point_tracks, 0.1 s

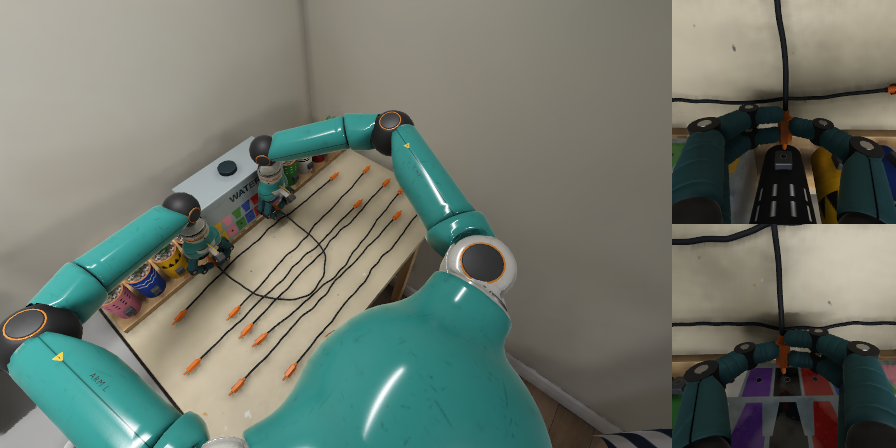R -171 -40 947, -1 57 82, -62 64 -45, 5, tips 0 -13 130, 12 8 131, -12 10 131. L -319 106 845, -1 58 82, -67 60 -44, 5, tips 0 13 130, 12 -9 131, -12 -10 131. Base. Camera 786, -2 -59 -81
0: (271.3, 182.4, 0.848)
1: (280.5, 207.0, 0.953)
2: (274.4, 212.3, 0.941)
3: (0.000, -0.013, 0.130)
4: (0.012, 0.008, 0.131)
5: (-0.012, 0.010, 0.131)
10: (199.3, 238.7, 0.747)
11: (210.5, 266.1, 0.840)
12: (218.5, 259.8, 0.851)
13: (0.000, 0.013, 0.130)
14: (0.012, -0.009, 0.131)
15: (-0.012, -0.010, 0.131)
base: (0.000, 0.000, 0.000)

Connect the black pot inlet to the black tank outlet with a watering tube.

0: (267.7, 182.2, 0.853)
1: (276.6, 207.2, 0.956)
2: (271.9, 211.3, 0.947)
3: (0.000, 0.002, 0.119)
4: (0.012, -0.005, 0.122)
5: (-0.012, -0.005, 0.121)
10: (197.1, 236.7, 0.753)
11: (209.3, 263.5, 0.847)
12: (215.6, 258.6, 0.856)
13: (0.000, -0.002, 0.119)
14: (0.012, 0.003, 0.123)
15: (-0.012, 0.004, 0.122)
